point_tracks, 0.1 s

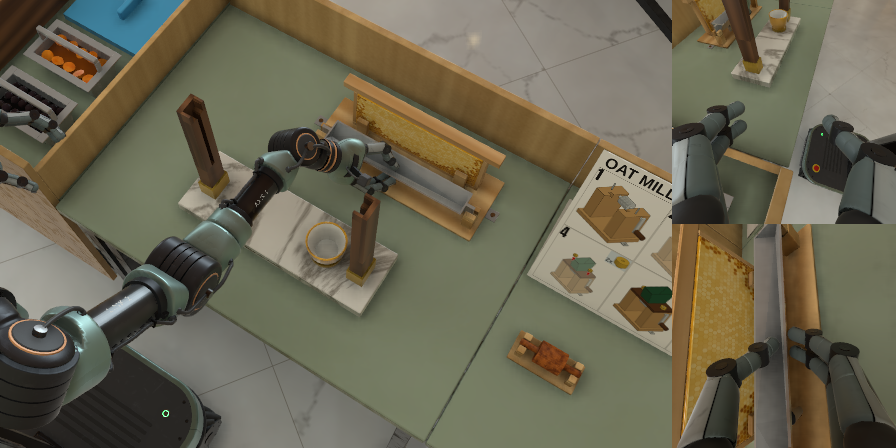R 102 -101 1467, 75 13 65, -42 85 31, 10, tips 0 -14 146, 12 13 147, -12 13 147. L -515 -113 1324, 76 43 49, -28 89 -35, 86, tips 0 52 145, 12 -51 147, -12 -50 147. Base. Camera 1365, 0 -40 -92
0: (341.8, 159.4, 1.389)
1: (391.0, 164.1, 1.462)
2: (384.2, 177.5, 1.471)
3: (0.000, -0.014, 0.146)
4: (0.012, 0.013, 0.147)
5: (-0.012, 0.013, 0.147)
10: (-26.3, 124.3, 1.265)
11: (28.6, 184.8, 1.306)
12: (54.0, 132.7, 1.343)
13: (0.000, 0.052, 0.145)
14: (0.012, -0.051, 0.147)
15: (-0.012, -0.050, 0.147)
base: (0.000, 0.000, 0.000)

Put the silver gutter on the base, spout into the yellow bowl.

0: (341.8, 159.5, 1.388)
1: (389.9, 166.3, 1.463)
2: (385.2, 175.6, 1.470)
3: (0.000, -0.009, 0.146)
4: (0.012, 0.006, 0.147)
5: (-0.012, 0.008, 0.147)
10: (-26.3, 124.3, 1.265)
11: (28.7, 184.8, 1.306)
12: (54.1, 132.6, 1.343)
15: (-0.012, -0.051, 0.147)
